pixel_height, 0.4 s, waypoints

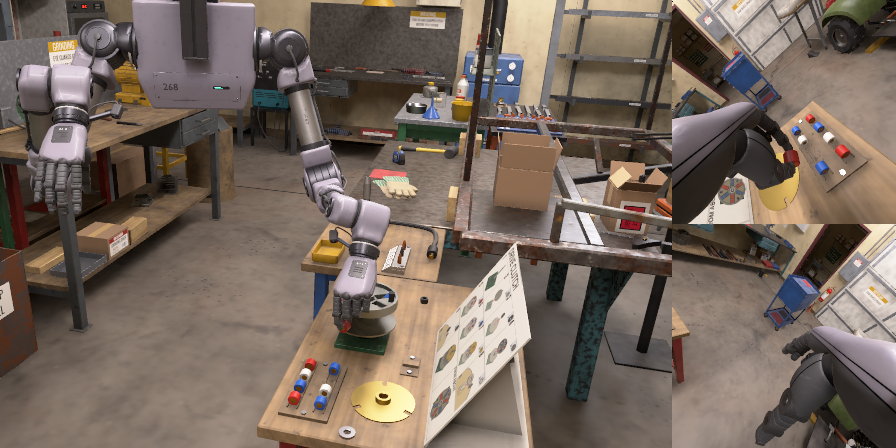R -473 378 1069, 0 100 0, 14 0 -99, 96, tips 15 -12 123, 26 105 124, 5 106 125, -16 106 122, -40 102 103. L 46 638 1090, 0 100 -1, 33 1 94, 4, tips 14 -33 124, 22 -60 125, 5 -45 63, -12 -42 56, -28 -40 51. Base. Camera 778, 1 36 93, 100 -4 0

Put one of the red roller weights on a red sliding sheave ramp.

R078197399500500500500 L371288169501524501496t503489497i499509496m500500500r500500500l500501500 B500500500
